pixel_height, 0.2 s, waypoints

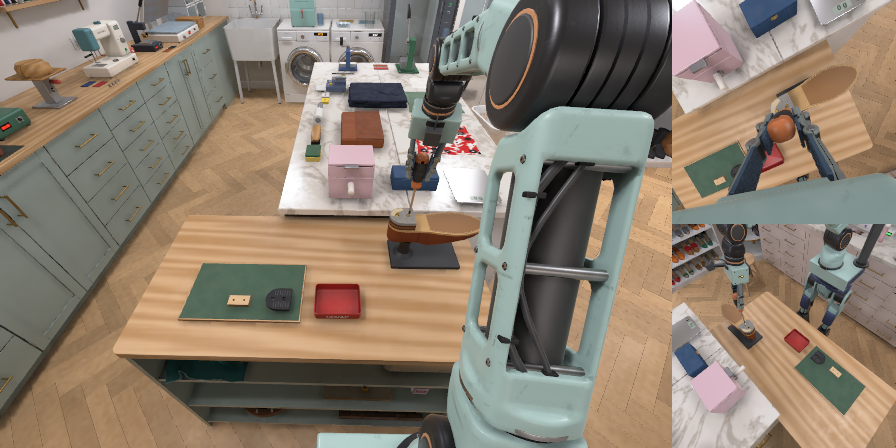R 210 422 628, 4 97 24, 97 2 -23, 31. Base. Camera 765, 0 69 72, 100 0 0

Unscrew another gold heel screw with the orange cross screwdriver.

R417170343500558503469 B500500500
